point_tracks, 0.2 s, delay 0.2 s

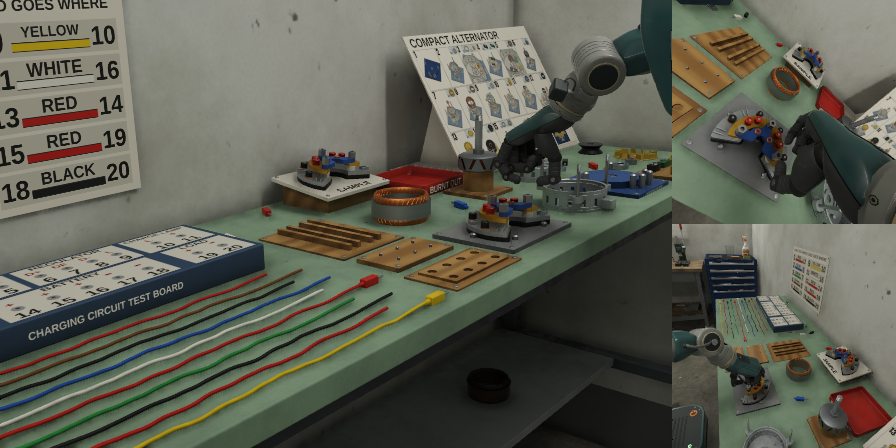R 314 -61 1317, 5 97 26, -78 -12 61, 17, tips 17 23 106, 17 66 107, 6 44 74, -10 40 66, -21 39 59. Base. Camera 368, -4 -96 -27
0: (527.7, 112.8, 1.287)
1: (537.1, 187.0, 1.306)
2: (516.3, 184.9, 1.329)
3: (0.017, 0.023, 0.106)
4: (0.017, 0.066, 0.107)
5: (0.006, 0.044, 0.074)
6: (-0.010, 0.040, 0.066)
7: (-0.021, 0.039, 0.059)
base: (0.000, 0.000, 0.000)

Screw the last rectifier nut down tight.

0: (528.1, 115.0, 1.288)
1: (536.7, 188.2, 1.315)
2: (517.1, 187.8, 1.323)
3: (0.018, 0.028, 0.106)
4: (0.018, 0.064, 0.107)
5: (0.006, 0.044, 0.073)
6: (-0.010, 0.040, 0.065)
